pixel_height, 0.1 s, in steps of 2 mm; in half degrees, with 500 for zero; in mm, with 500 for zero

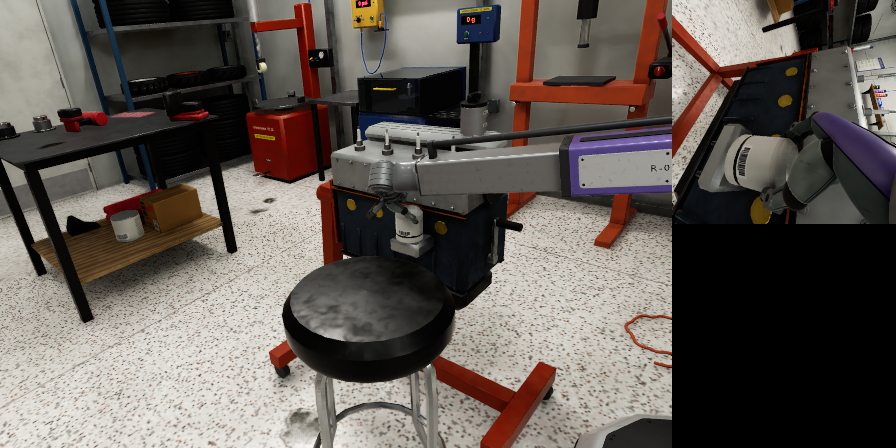R 152 505 1165, 60 77 22, -35 0 94, 67, tips 15 7 123, 25 88 123, 7 89 123, -8 29 64, -17 31 56. Camera 1300, -4 40 91, 100 9 0

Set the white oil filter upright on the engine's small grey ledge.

R405213399500532500485t502538491i498477499m499479497r500499499l500500501
